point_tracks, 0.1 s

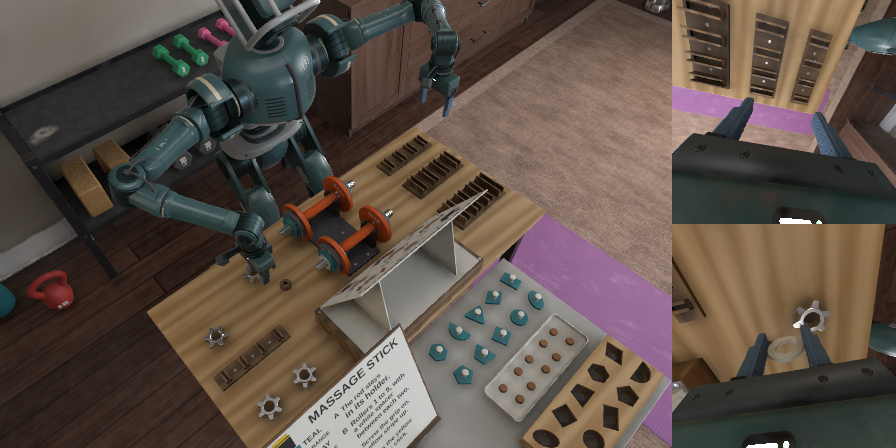R -209 136 1346, 0 60 80, -67 -60 44, 45. L 296 -357 1481, 3 61 79, -67 -58 46, 80. Base. Camera 1216, -3 -61 -79
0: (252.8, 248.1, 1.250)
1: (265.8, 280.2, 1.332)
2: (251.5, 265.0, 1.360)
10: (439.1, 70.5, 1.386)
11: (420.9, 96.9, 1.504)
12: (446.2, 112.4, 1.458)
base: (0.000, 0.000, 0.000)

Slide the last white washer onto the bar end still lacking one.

0: (263.1, 229.2, 1.282)
1: (272.8, 259.3, 1.370)
2: (260.9, 246.7, 1.392)
10: (439.1, 70.5, 1.385)
11: (421.0, 96.9, 1.504)
12: (446.3, 112.3, 1.458)
